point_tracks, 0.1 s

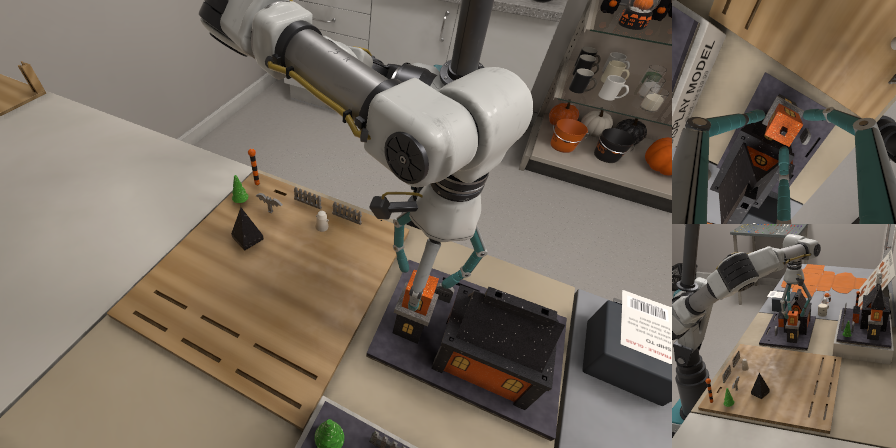R 129 90 597, -2 66 75, 43 -67 60, 62, tips 0 -37 200, 32 19 200, -33 19 200. Base. Camera 651, 1 -68 -74
0: (438.0, 231.2, 0.507)
1: (412.3, 304.3, 0.572)
2: (428.8, 262.9, 0.622)
3: (0.000, -0.037, 0.200)
4: (0.032, 0.019, 0.200)
5: (-0.033, 0.019, 0.200)
base: (0.000, 0.000, 0.000)

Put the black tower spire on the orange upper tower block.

0: (432.9, 212.0, 0.491)
1: (405.5, 291.8, 0.553)
2: (425.9, 246.1, 0.608)
3: (0.000, -0.042, 0.200)
4: (0.036, 0.021, 0.200)
5: (-0.037, 0.021, 0.200)
